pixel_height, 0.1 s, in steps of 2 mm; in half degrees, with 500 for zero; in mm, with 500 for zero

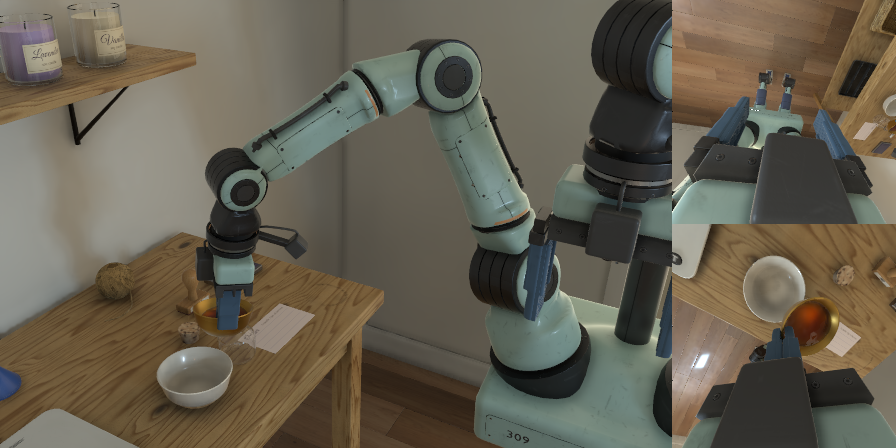R -156 542 785, -14 99 7, -25 -10 96, 5. L 219 316 457, 0 100 0, -87 0 49, 94. Camera 1470, 0 45 89, 100 0 0

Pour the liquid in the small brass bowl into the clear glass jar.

R230308467489501503495
